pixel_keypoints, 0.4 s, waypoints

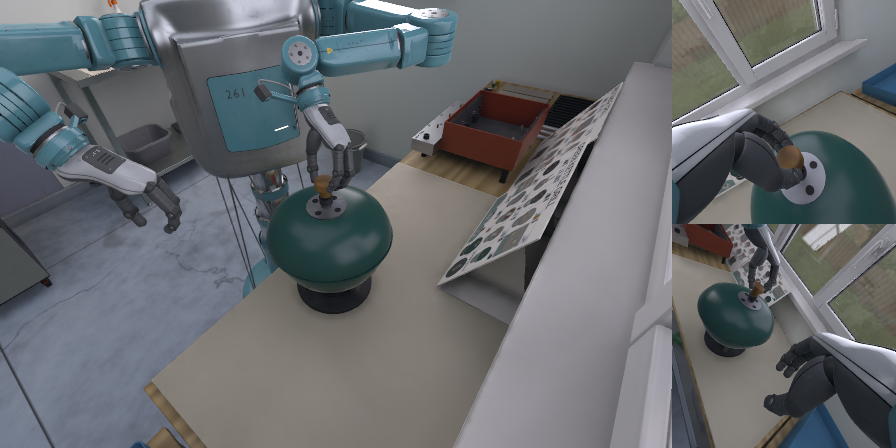R -289 -5 539, 5 72 69, 98 8 -16, 39, tips 15 20 125, 24 73 125, 6 74 125. L -22 -83 653, -13 86 49, -78 -40 48, 31, tips 16 -24 124, 24 -69 125, 7 -70 125. Base. Camera 1492, -5 -73 -68

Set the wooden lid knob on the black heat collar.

R282397502304493499335497500t500501500i500500500m500500500 L504350476487427506489443503t502484496i498510498m499508497 B500500500
